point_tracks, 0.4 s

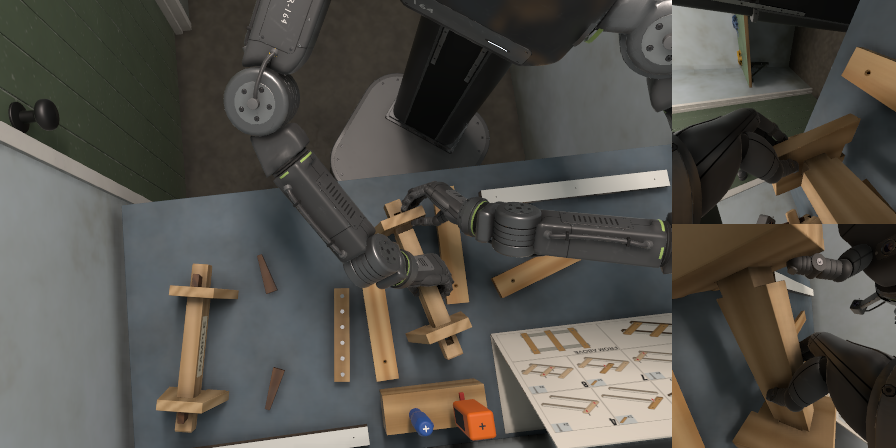R 169 117 961, 19 62 76, 89 -43 13, 24, tips 13 18 104, 18 56 105, 4 55 105, -11 53 102, -23 52 91. L 142 -20 939, -67 36 65, 26 93 -24, 12, tips 12 -24 104, 17 -50 105, 2 -48 105, -10 -47 102, -24 -45 92. Base. Camera 1062, 0 -15 -99
0: (422.2, 248.1, 0.870)
1: (415.6, 291.1, 0.958)
2: (436.2, 280.4, 0.964)
3: (0.013, 0.018, 0.104)
4: (0.018, 0.056, 0.105)
5: (0.004, 0.055, 0.105)
6: (-0.011, 0.053, 0.102)
7: (-0.023, 0.052, 0.091)
10: (468.2, 185.5, 0.861)
11: (415.6, 220.4, 0.935)
12: (410.4, 204.1, 0.943)
13: (0.012, -0.024, 0.104)
14: (0.017, -0.050, 0.105)
15: (0.002, -0.048, 0.105)
16: (-0.010, -0.047, 0.102)
17: (-0.024, -0.045, 0.092)
base: (0.000, 0.000, 0.000)

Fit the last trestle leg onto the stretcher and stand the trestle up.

0: (421.7, 247.4, 0.870)
1: (418.8, 289.0, 0.959)
2: (432.3, 282.0, 0.963)
3: (0.013, 0.054, 0.090)
4: (0.017, 0.037, 0.098)
5: (0.004, 0.046, 0.102)
6: (-0.010, 0.046, 0.099)
7: (-0.023, 0.051, 0.092)
10: (471.4, 194.0, 0.860)
11: (417.5, 224.8, 0.937)
12: (414.2, 214.5, 0.941)
13: (0.012, -0.055, 0.091)
14: (0.017, -0.035, 0.098)
15: (0.004, -0.035, 0.098)
16: (-0.010, -0.043, 0.100)
